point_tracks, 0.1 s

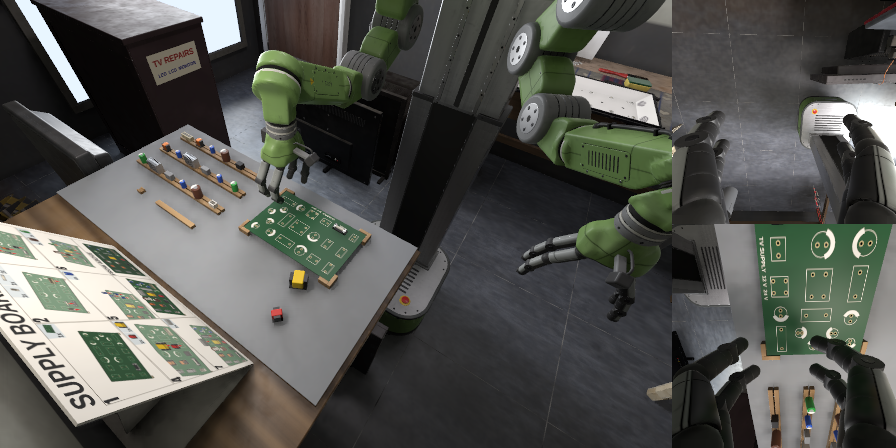R -120 -89 728, -8 63 78, -57 61 -55, 69, tips 18 -47 147, 18 37 147, -18 38 147, -18 -37 147. L 412 105 547, -5 65 76, -82 -46 33, 126, tips 18 74 147, 18 -74 147, -18 -74 147, -18 74 147. Base. Camera 579, 5 -65 -76
0: (281.5, 143.0, 0.635)
1: (296.2, 175.3, 0.752)
2: (271.3, 195.7, 0.703)
3: (0.018, -0.047, 0.147)
4: (0.018, 0.037, 0.147)
5: (-0.018, 0.038, 0.147)
6: (-0.018, -0.037, 0.147)
10: (619.2, 241.9, 0.455)
11: (525.6, 261.6, 0.571)
12: (614.3, 305.4, 0.522)
13: (0.018, 0.074, 0.147)
14: (0.018, -0.074, 0.147)
15: (-0.018, -0.074, 0.147)
16: (-0.018, 0.074, 0.147)
base: (0.000, 0.000, 0.000)

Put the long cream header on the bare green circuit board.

0: (257.0, 130.2, 0.657)
1: (270.9, 164.7, 0.771)
2: (250.7, 179.6, 0.732)
3: (0.018, -0.038, 0.147)
4: (0.018, 0.025, 0.147)
5: (-0.018, 0.026, 0.147)
6: (-0.018, -0.025, 0.147)
10: (619.0, 241.9, 0.455)
11: (525.5, 261.7, 0.571)
12: (614.3, 305.4, 0.522)
